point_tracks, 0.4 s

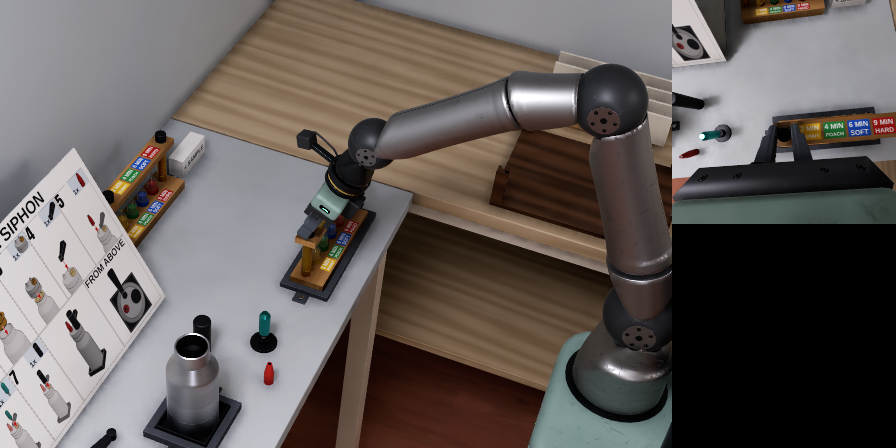R -44 3 1833, -45 55 70, 38 -59 71, 19. Camera 1354, 8 -74 -67
0: (341.4, 182.5, 1.749)
1: (303.3, 232.0, 1.820)
2: (312.8, 217.9, 1.847)

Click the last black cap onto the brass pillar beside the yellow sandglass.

0: (339.7, 191.9, 1.762)
1: (305.3, 237.9, 1.840)
2: (310.1, 230.7, 1.854)
